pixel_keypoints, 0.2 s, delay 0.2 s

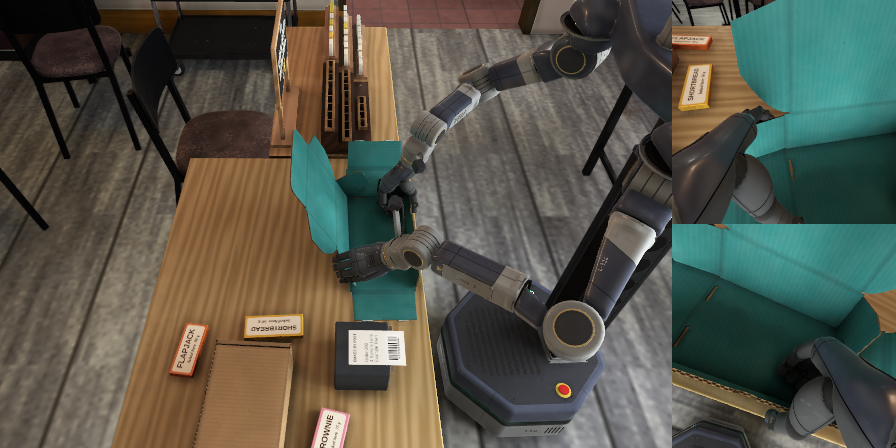R 171 -36 1366, 30 79 54, -94 15 31, 43, tips 15 16 124, 21 75 125, 4 73 124, -12 69 121, -28 72 109. L 76 73 1231, 10 6 99, 97 -25 -8, 96, tips 15 29 113, 21 -125 111, 4 -122 115, -13 -123 111, -29 -118 91. Base. Camera 1843, 0 -65 -76

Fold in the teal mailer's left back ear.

R553422501575476501554481500t501501500i500500500m500501501r500501500l500500500 L541540502566531503518550501t500506494i500495496m500493494r500493494l498493492
